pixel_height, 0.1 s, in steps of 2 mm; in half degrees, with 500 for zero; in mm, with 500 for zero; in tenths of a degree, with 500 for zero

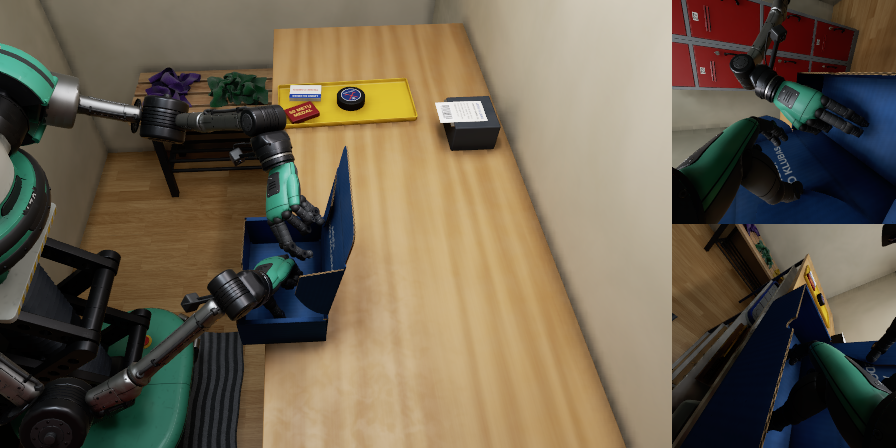R -97 897 547, 39 92 2, 3 -3 100, 91, tips 16 -6 125, 24 100 125, 6 100 126, -10 40 66, -21 39 59. L -45 764 594, 64 73 -22, 31 1 95, 66, tips 16 -8 124, 24 -88 126, 6 -88 126, -10 -40 66, -21 -39 60. Base. Camera 1775, 0 78 63, 100 0 0

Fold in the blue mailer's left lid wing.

R285297436499500501498t500501500i503498501m500500500r500500500l499500500 L311234505500500499499t498498500i500501500m500501500r500500500l500500499 B500500500
